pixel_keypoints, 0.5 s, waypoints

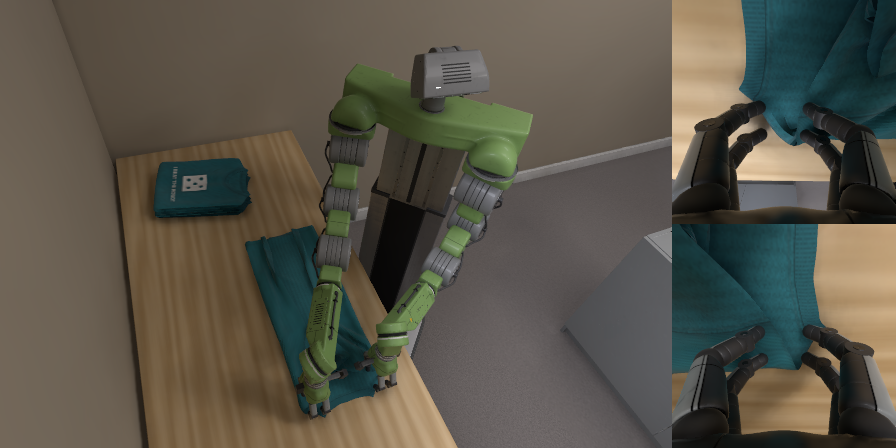R -65 501 1274, -8 67 74, 37 71 -60, 41, tips 19 -28 147, 18 29 147, -18 29 147, -18 -28 146. L 124 451 1341, -8 67 74, -36 -71 60, 41, tips 18 28 146, 18 -29 147, -18 -28 147, -18 28 146. Base. Camera 2100, 8 -67 -74

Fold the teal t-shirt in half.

R478736502473749499479774504t500504500i500495500m500495500r500505500 L547697501537712499543735504t500495501i500505500m500505500r500496501 B500500500
